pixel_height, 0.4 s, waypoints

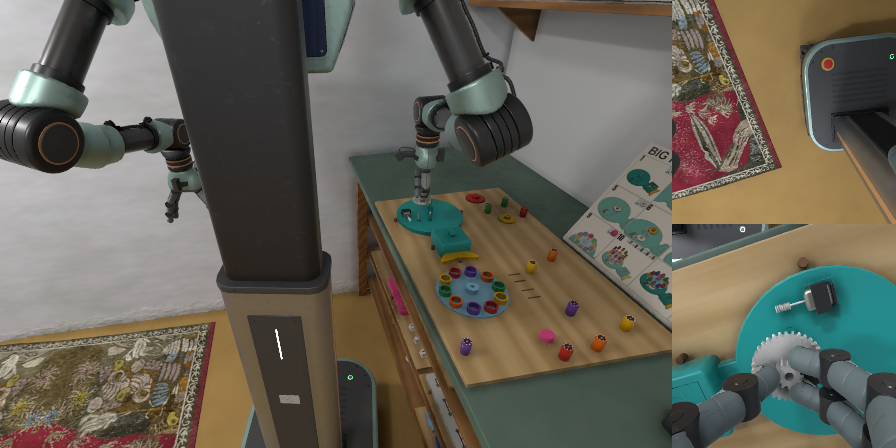R 221 491 903, 0 100 0, 10 0 100, 5, tips 0 -11 145, 12 11 146, -12 11 146. L -399 498 832, 0 100 0, 97 0 -24, 126, tips 0 75 145, 12 -74 147, -12 -74 147. Base. Camera 608, -2 54 84, 100 4 0

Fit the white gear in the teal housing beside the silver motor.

R422194116500500500495t500503499i500498499m500497499 L196217110500500500500 B501500508
